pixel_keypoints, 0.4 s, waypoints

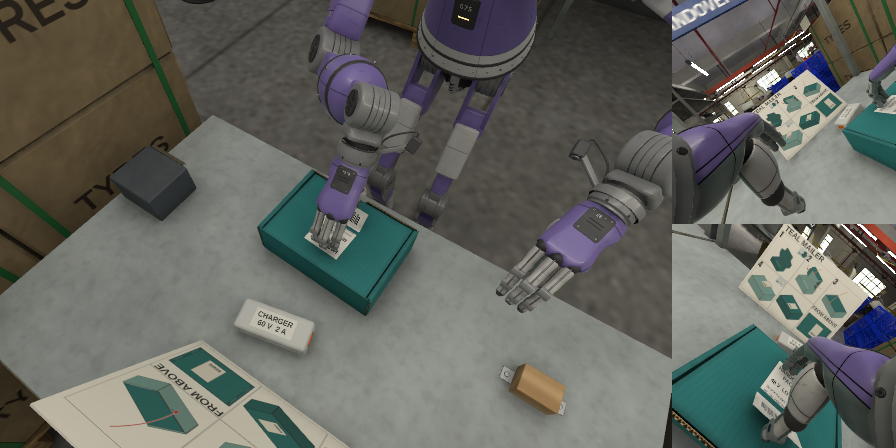R 14 2 692, -3 49 87, -46 77 -44, 81, tips 15 -4 124, 21 92 126, 4 92 125, -12 92 122. L 269 78 538, -30 68 67, 70 -32 64, 76, tips 15 -1 124, 21 -92 125, 4 -92 126, -12 -93 122. Base. Camera 702, 2 -51 -86

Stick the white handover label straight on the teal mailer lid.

R510449511520469511494535512t499498501i500507500m500508500r500507500 L743495500693560497669599503t500500500i500500500m500500500r500500500 B500500500
